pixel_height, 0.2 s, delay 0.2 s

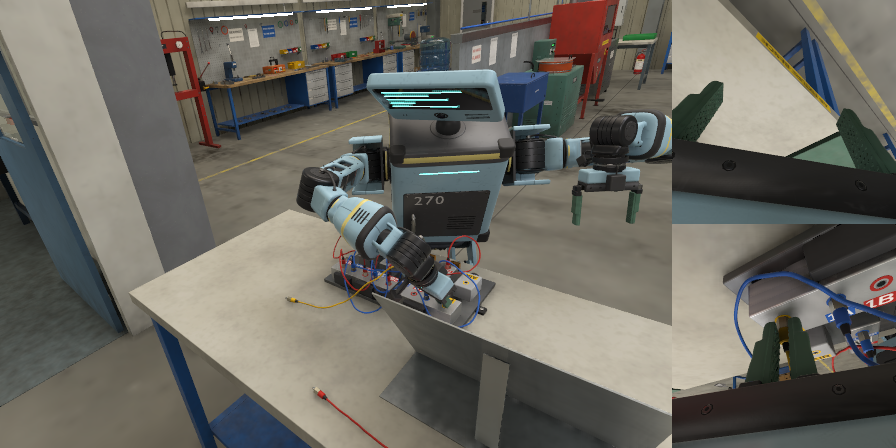R 200 611 756, 44 85 30, -57 0 82, 11. L 604 478 851, -2 98 -19, 99 0 -11, 110. Base. Camera 686, -4 45 89, 100 10 0

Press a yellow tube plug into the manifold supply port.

R442299076500500499489 L602218207
